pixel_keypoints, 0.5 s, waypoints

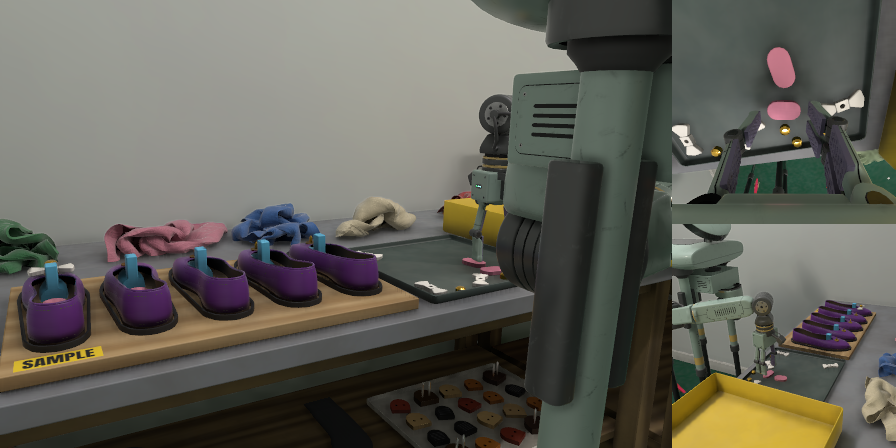R 292 49 992, -1 98 20, 95 -6 32, 59. Base. Camera 1131, 1 -98 -21

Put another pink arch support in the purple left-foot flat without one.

R660460505641557508670553502 B500500500
